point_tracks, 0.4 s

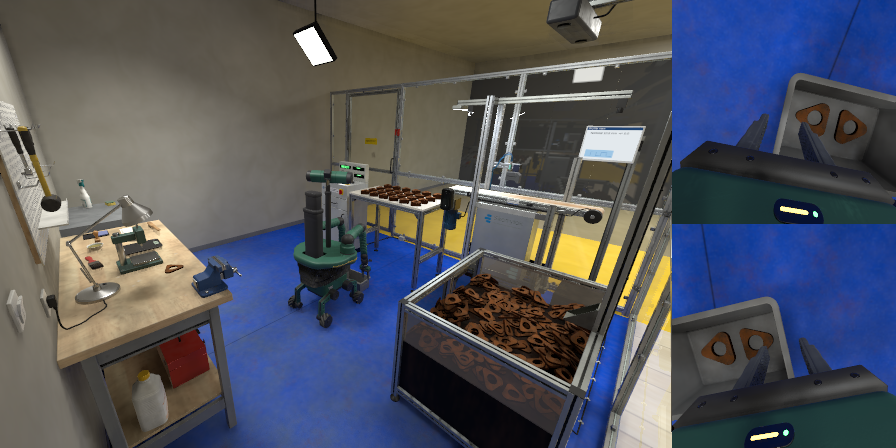R 308 552 2936, 11 89 45, 76 21 -61, 52. L 89 489 3113, 12 88 45, 76 21 -61, 53. Base. Camera 1647, 0 -94 -33
0: (364.1, 266.9, 2.883)
1: (362.0, 275.3, 2.958)
2: (367.8, 277.6, 2.914)
10: (342.0, 258.6, 3.058)
11: (345.8, 268.7, 3.091)
12: (340.6, 266.7, 3.135)
base: (0.000, 0.000, 0.000)

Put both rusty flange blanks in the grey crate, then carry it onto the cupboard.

0: (364.0, 271.1, 2.899)
1: (362.2, 279.3, 2.973)
2: (367.4, 281.5, 2.933)
10: (342.0, 262.6, 3.076)
11: (345.5, 272.5, 3.110)
12: (340.8, 270.6, 3.150)
